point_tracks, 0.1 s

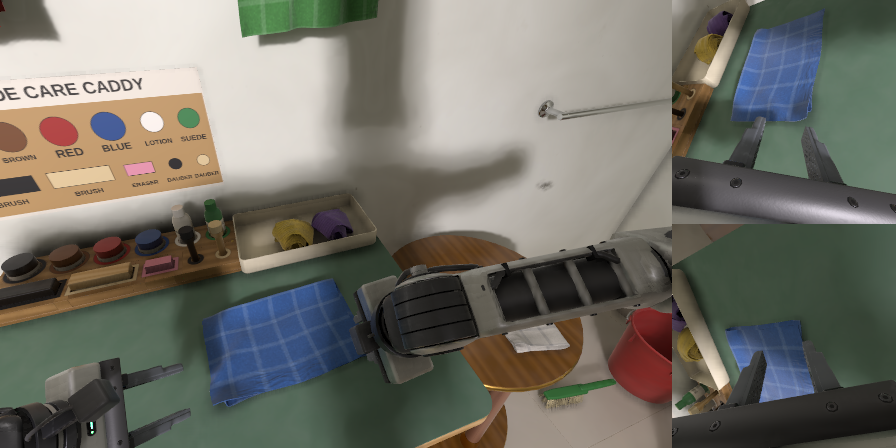R 48 164 475, -18 41 90, 33 88 -34, 44. L -204 214 409, 44 14 89, 31 90 -29, 44. Base. Head -10 37. Camera 1264, 0 -80 -60
0: (396.2, 324.7, 0.368)
1: (360.0, 313.7, 0.486)
2: (375.8, 357.3, 0.465)
10: (59.2, 434.7, 0.302)
11: (177.0, 419.9, 0.399)
12: (168.7, 366.3, 0.418)
base: (0.000, 0.000, 0.000)
head: (-0.173, 0.645)

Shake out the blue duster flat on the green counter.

0: (397.8, 312.2, 0.370)
1: (358.5, 306.9, 0.487)
2: (377.7, 348.6, 0.466)
10: (68.0, 426.7, 0.296)
11: (183.2, 413.3, 0.395)
12: (170.6, 361.1, 0.415)
head: (-0.173, 0.643)
